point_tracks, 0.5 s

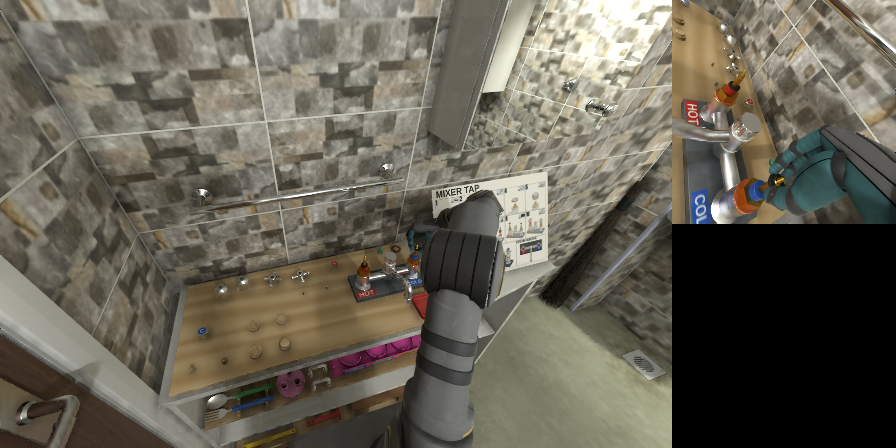R 230 66 752, -3 76 65, -77 -43 47, 11, tips 12 27 105, 20 49 105, 5 52 105. Camera 668, 0 -78 -63
0: (427.0, 213.1, 0.674)
1: (421.2, 249.0, 0.744)
2: (411.1, 243.8, 0.759)
3: (0.012, 0.027, 0.105)
4: (0.020, 0.049, 0.105)
5: (0.005, 0.052, 0.105)

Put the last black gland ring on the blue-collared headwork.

0: (425.7, 217.6, 0.683)
1: (418.3, 251.7, 0.756)
2: (412.0, 248.4, 0.765)
3: (0.013, 0.036, 0.102)
4: (0.019, 0.045, 0.104)
5: (0.005, 0.047, 0.103)
